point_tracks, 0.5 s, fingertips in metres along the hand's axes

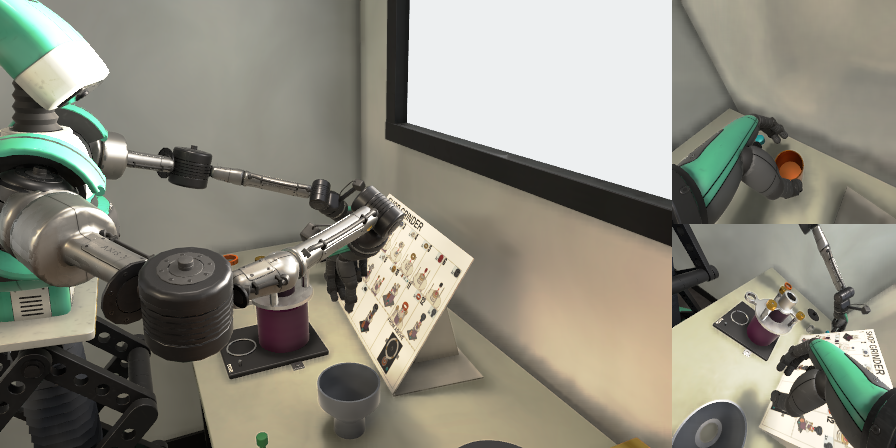R 14 134 929, 2 94 34, -37 -31 87, 30, tips 15 24 124, 24 69 125, 6 70 125, -10 40 66, -22 39 59. L 101 50 1457, 49 86 14, -32 34 -89, 66, tips 15 -6 124, 23 -87 125, 6 -87 125, -10 -40 66, -21 -39 59. Base. Camera 651, -2 -94 -35
0: (341.4, 235.7, 0.888)
1: (348.2, 304.3, 0.907)
2: (337.4, 292.1, 0.951)
3 thumb: (0.015, 0.024, 0.124)
4 index: (0.024, 0.069, 0.125)
5 middle: (0.006, 0.070, 0.125)
6 ring: (-0.010, 0.040, 0.066)
7 little: (-0.022, 0.039, 0.059)
10: (349.9, 204.0, 1.439)
11: (366.8, 246.6, 1.419)
12: (374.8, 235.4, 1.495)
13 thumb: (0.015, -0.006, 0.124)
14 index: (0.023, -0.087, 0.125)
15 middle: (0.006, -0.087, 0.125)
16 ring: (-0.010, -0.040, 0.066)
17 little: (-0.021, -0.039, 0.059)
base: (0.000, 0.000, 0.000)

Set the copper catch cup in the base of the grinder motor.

0: (341.3, 235.7, 0.888)
1: (348.1, 304.2, 0.907)
2: (337.4, 292.2, 0.950)
4 index: (0.023, 0.069, 0.125)
5 middle: (0.006, 0.069, 0.125)
7 little: (-0.021, 0.039, 0.059)
10: (350.1, 212.5, 1.449)
11: (366.8, 254.9, 1.429)
12: (374.8, 243.3, 1.505)
14 index: (0.023, -0.088, 0.125)
15 middle: (0.006, -0.088, 0.125)
